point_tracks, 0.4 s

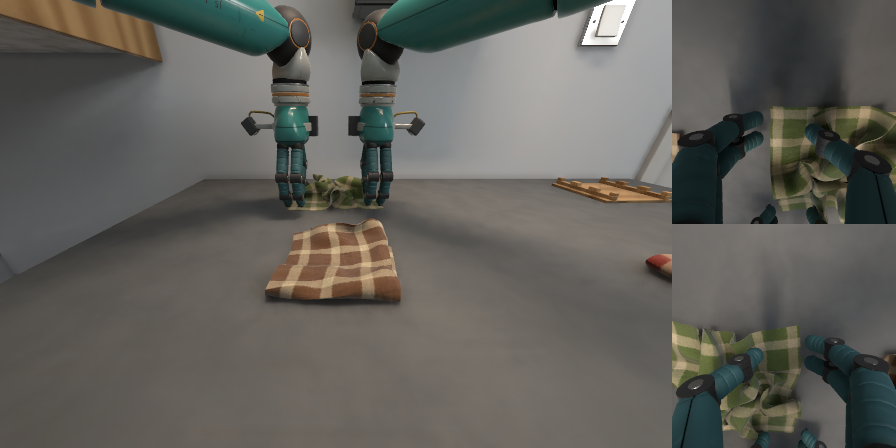R 66 -61 457, -1 91 42, 11 42 -90, 42, tips 0 -30 146, 12 29 147, -12 29 146. L -72 -58 449, 0 90 43, 6 -43 90, 42, tips 0 30 146, 12 -29 146, -12 -29 146. Base. Head 0 25. Camera 344, 0 -91 -42
0: (374.4, 122.8, 0.406)
1: (366.1, 186.4, 0.485)
2: (373.8, 196.1, 0.429)
3: (0.000, -0.030, 0.146)
4: (0.012, 0.029, 0.147)
5: (-0.012, 0.029, 0.146)
10: (291.7, 122.7, 0.397)
11: (299.8, 187.3, 0.477)
12: (292.9, 197.5, 0.421)
13: (0.000, 0.030, 0.146)
14: (0.012, -0.029, 0.146)
15: (-0.012, -0.029, 0.146)
base: (0.000, 0.000, 0.000)
head: (0.000, 0.436)

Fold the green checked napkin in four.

0: (373.9, 128.8, 0.412)
1: (365.8, 191.0, 0.489)
2: (373.4, 200.9, 0.434)
3: (0.000, -0.030, 0.145)
10: (293.4, 128.7, 0.404)
11: (301.0, 191.9, 0.482)
12: (294.3, 202.1, 0.426)
14: (0.012, -0.028, 0.147)
